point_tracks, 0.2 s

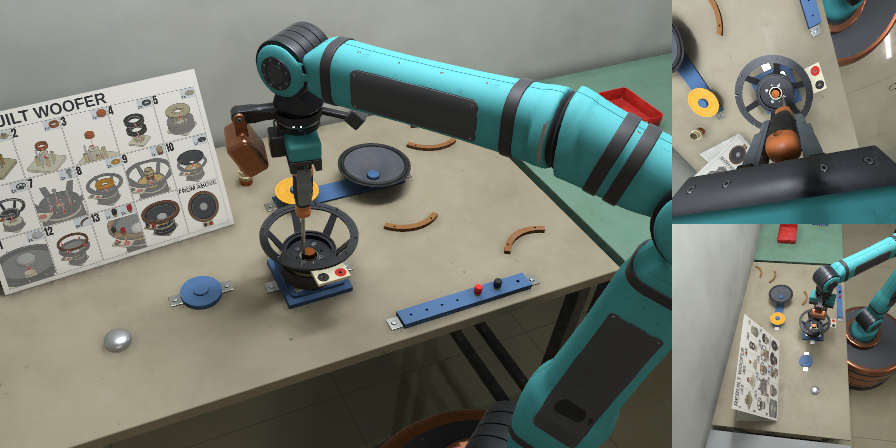R -53 -55 1091, 1 75 66, 21 64 -74, 33. Camera 901, 3 -75 -66
0: (297.7, 123.5, 1.012)
1: (298.4, 178.2, 1.110)
2: (304.1, 198.6, 1.071)

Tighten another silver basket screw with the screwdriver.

0: (298.4, 124.9, 1.009)
1: (292.6, 182.5, 1.102)
2: (310.8, 195.1, 1.078)
